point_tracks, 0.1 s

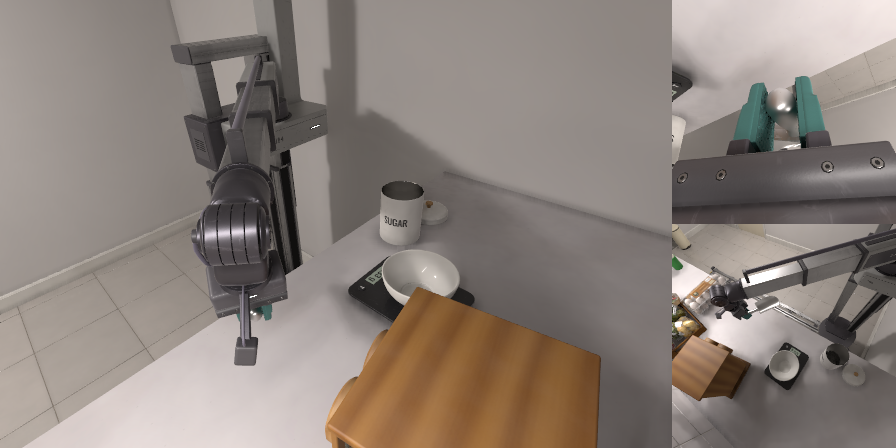R -124 128 528, -7 64 76, -94 22 -27, 22. Base. Camera 550, -4 -83 -55
0: (242.6, 264.1, 0.436)
1: (267.0, 303.9, 0.534)
2: (239.3, 311.8, 0.522)
base: (0.000, 0.000, 0.000)

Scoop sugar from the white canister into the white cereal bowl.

0: (238.5, 246.0, 0.422)
1: (257.1, 292.1, 0.516)
2: (243.2, 295.9, 0.511)
